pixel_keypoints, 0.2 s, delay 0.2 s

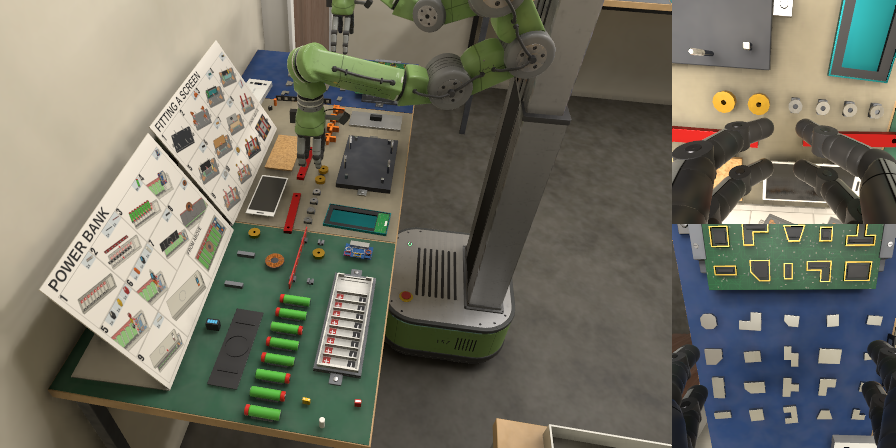R 22 -596 1716, -1 72 69, -15 69 -71, 126, tips 18 -74 147, 18 74 147, -18 74 147, -18 -74 147. L -59 -162 1317, -1 73 69, -13 68 -72, 16, tips 18 16 147, 18 -16 147, -18 -16 146, -18 16 146. Base. Camera 899, 1 -72 -69

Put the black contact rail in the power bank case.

R506168500509209500502239500 L475306559475372559476362554t500500500i500500500m500499500r500501500 B500500500
